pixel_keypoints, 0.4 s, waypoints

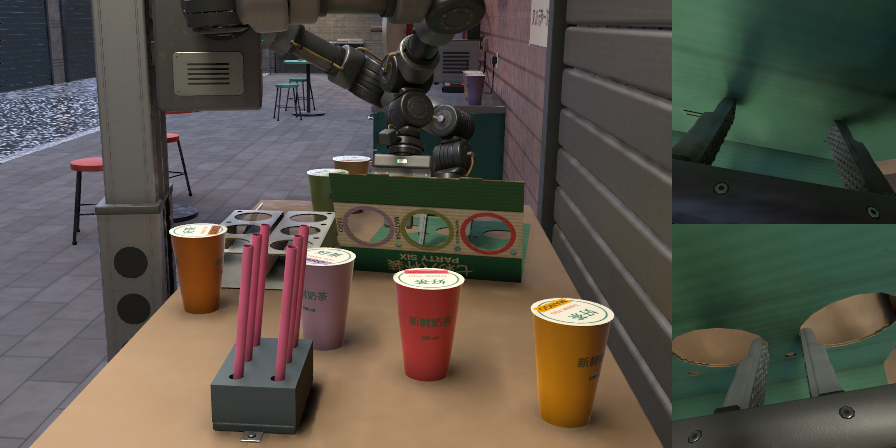R 114 -6 1491, -11 97 -22, -97 -5 25, 28. L 224 40 1711, -17 89 -43, 97 6 -25, 80. Base. Camera 469, 0 -97 -24

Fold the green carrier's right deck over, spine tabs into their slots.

R562428463568529479546527478 L610458500630536500580530501 B500500500
